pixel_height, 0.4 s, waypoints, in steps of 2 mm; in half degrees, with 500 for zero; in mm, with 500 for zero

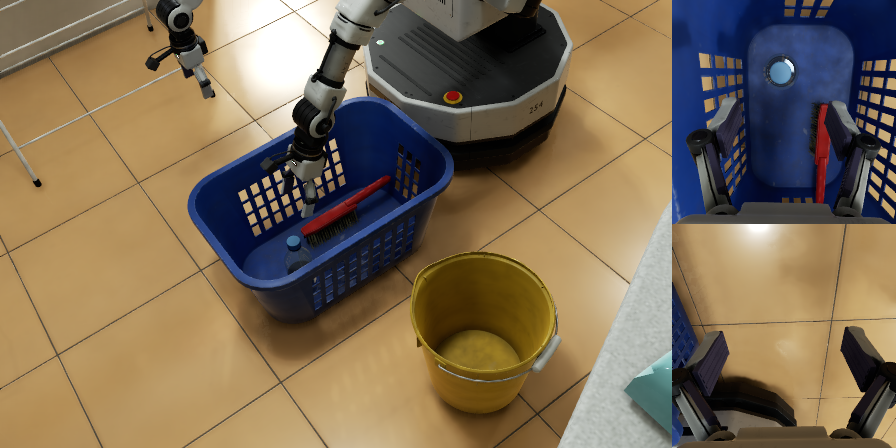R -478 1142 1415, 0 100 0, -57 0 82, 96. L -213 1160 1016, -29 94 -20, -55 0 84, 74. Camera 1467, -8 77 63, 99 11 0

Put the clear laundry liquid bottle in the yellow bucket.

R201094148500500500500 L298208140
